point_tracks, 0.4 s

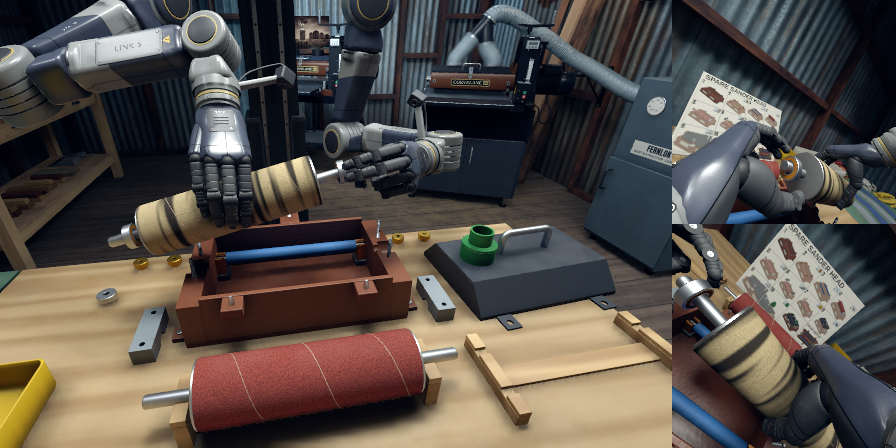R -142 -26 514, -5 89 46, 29 45 -84, 65, tips 17 8 124, 21 87 126, 4 88 125, -13 88 122, -28 84 109. L 19 -79 529, -95 29 -11, -15 -11 98, 52, tips 17 -11 124, 24 -78 125, 6 -78 125, -10 -41 66, -21 -39 60. Base. Camera 397, 0 -88 -48
0: (230.7, 121.6, 0.459)
1: (236.1, 194.0, 0.550)
2: (239.5, 218.0, 0.478)
3: (0.017, 0.008, 0.124)
4: (0.021, 0.087, 0.126)
5: (0.004, 0.088, 0.125)
6: (-0.013, 0.088, 0.122)
7: (-0.028, 0.084, 0.109)
10: (421.2, 148.6, 0.542)
11: (343.6, 171.0, 0.564)
12: (352.3, 169.3, 0.494)
13: (0.017, -0.011, 0.124)
14: (0.024, -0.078, 0.125)
15: (0.006, -0.078, 0.125)
16: (-0.010, -0.041, 0.066)
17: (-0.021, -0.039, 0.060)
base: (0.000, 0.000, 0.000)

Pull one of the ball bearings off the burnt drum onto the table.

0: (230.6, 118.6, 0.458)
1: (236.2, 193.5, 0.543)
2: (239.0, 213.0, 0.483)
3: (0.019, 0.061, 0.107)
4: (0.020, 0.058, 0.122)
5: (0.005, 0.071, 0.122)
6: (-0.012, 0.080, 0.122)
7: (-0.027, 0.081, 0.109)
10: (423.3, 147.6, 0.543)
11: (345.9, 170.0, 0.563)
12: (354.5, 168.2, 0.496)
13: (0.015, -0.015, 0.125)
15: (0.006, -0.079, 0.125)
16: (-0.010, -0.040, 0.066)
